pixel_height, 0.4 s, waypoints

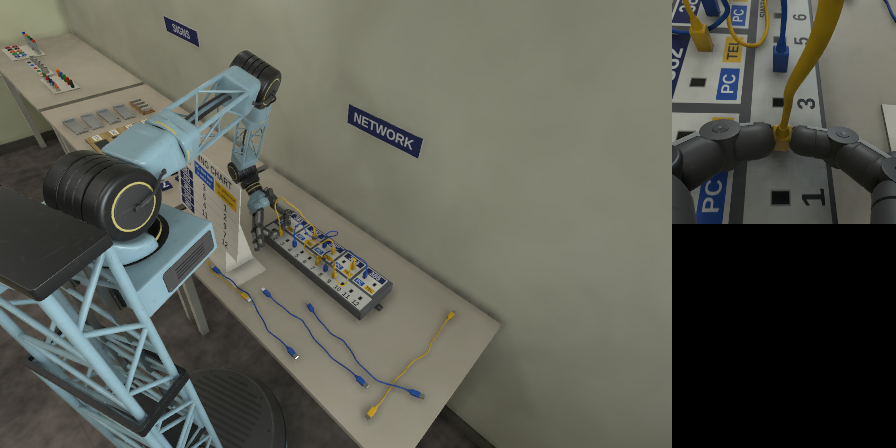R -149 988 986, 55 59 -59, -72 -2 -69, 8, tips 0 -18 157, 30 99 175, 0 13 159, -30 99 175. Base. Camera 1050, 4 69 73, 100 -6 0

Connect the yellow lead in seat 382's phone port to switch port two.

R280229076500500500503t500498500i500500500m500501500r500500500 B500500500
